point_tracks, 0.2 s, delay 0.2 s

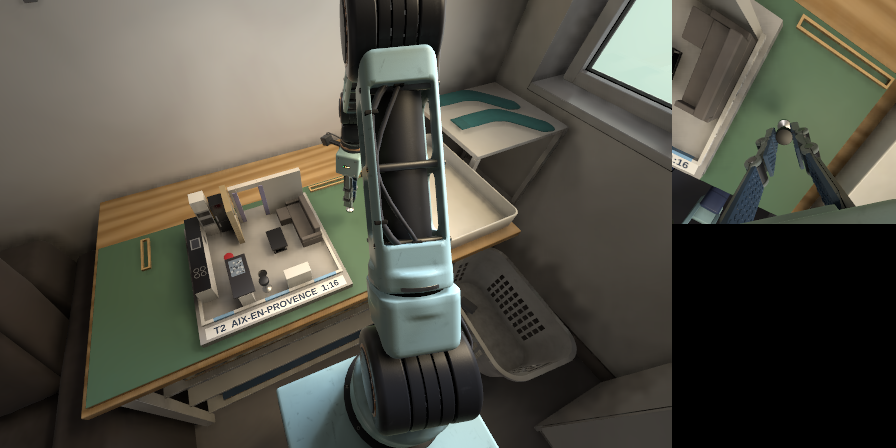R 42 -79 854, 0 62 78, 34 -74 59, 23. Base. Camera 729, 0 -63 -78
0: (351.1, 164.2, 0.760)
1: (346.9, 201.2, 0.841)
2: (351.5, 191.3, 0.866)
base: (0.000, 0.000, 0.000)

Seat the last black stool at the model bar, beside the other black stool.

0: (328.7, 161.0, 0.690)
1: (329.0, 199.0, 0.777)
2: (330.3, 193.7, 0.789)
